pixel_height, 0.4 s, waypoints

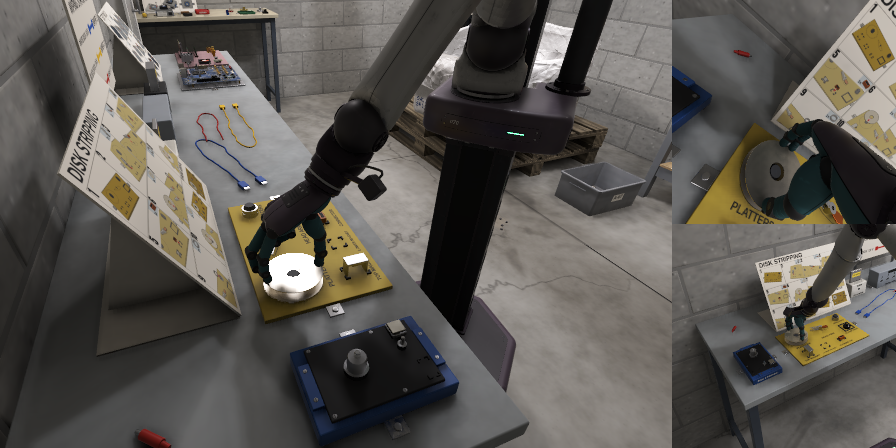R -62 409 482, 0 100 0, -93 0 -37, 72, tips 15 3 124, 24 89 125, 6 92 125, -10 42 56, -22 42 51. Base. Camera 451, 1 56 83, 100 -2 0

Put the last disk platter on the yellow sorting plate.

R291269034500500500485t501528498i499487500m500486498r500500500l500500500 B500500500
